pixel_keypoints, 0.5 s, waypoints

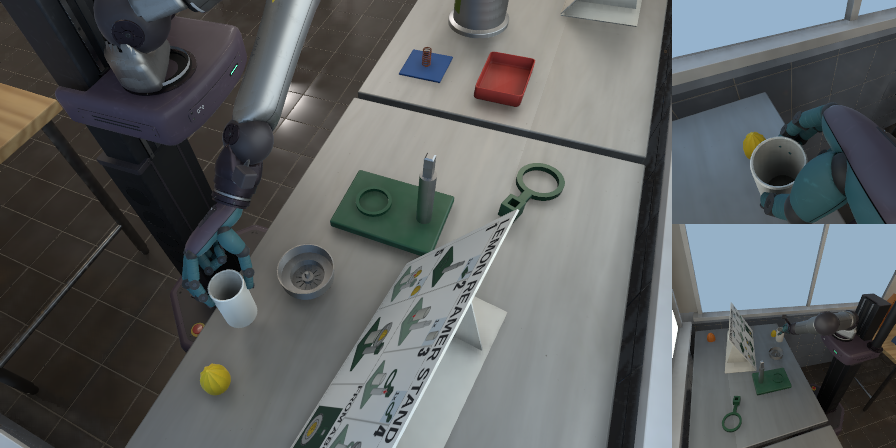R -170 103 736, 31 91 28, -92 36 -16, 48, tips 15 15 124, 24 78 125, 6 79 125, -10 40 58, -21 39 53. Base. Camera 760, -9 -58 -81

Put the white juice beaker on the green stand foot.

R407405512460486523434515514t503537489i497480496m499480494r499502498l500501499 B500500500
